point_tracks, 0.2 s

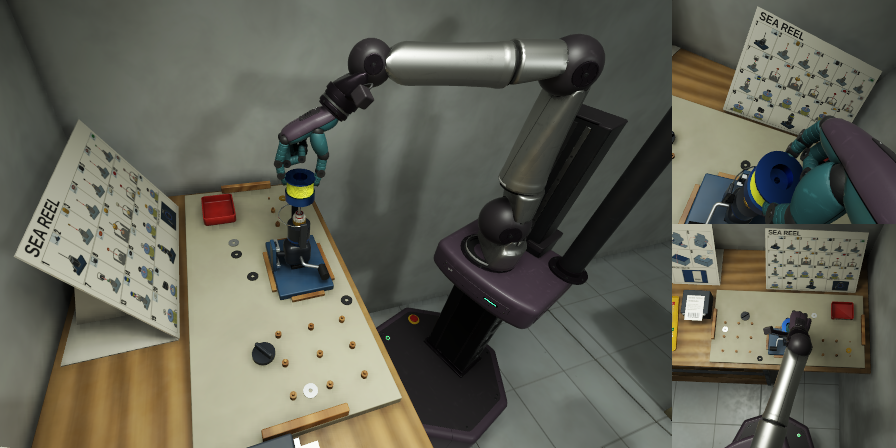R -68 -85 662, -8 87 49, -99 -1 -14, 27, tips 15 18 124, 15 74 125, 6 45 63, -10 43 56, -22 42 51. Base. Camera 1484, 9 -76 -64
0: (300.7, 113.4, 0.603)
1: (311.2, 178.4, 0.666)
2: (286.4, 177.8, 0.659)
3: (0.015, 0.018, 0.124)
4: (0.015, 0.074, 0.125)
5: (0.006, 0.045, 0.063)
6: (-0.010, 0.043, 0.056)
7: (-0.022, 0.042, 0.051)
base: (0.000, 0.000, 0.000)

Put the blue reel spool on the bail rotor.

0: (300.9, 114.3, 0.604)
1: (307.2, 179.1, 0.665)
2: (290.7, 178.6, 0.661)
3: (0.015, 0.032, 0.121)
4: (0.016, 0.059, 0.122)
7: (-0.021, 0.042, 0.051)
